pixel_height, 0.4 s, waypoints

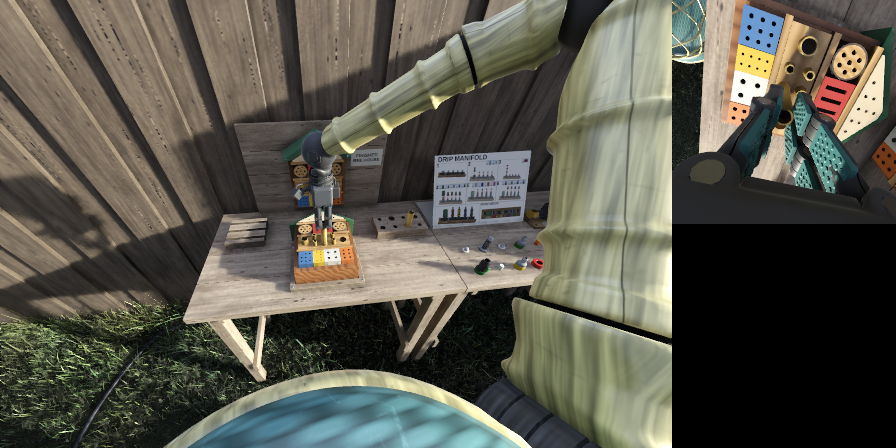R -40 466 531, 0 100 1, -12 -1 99, 14. Base. Camera 668, 0 67 74, 100 0 0

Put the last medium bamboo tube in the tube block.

R323229164500500500486 B500500500
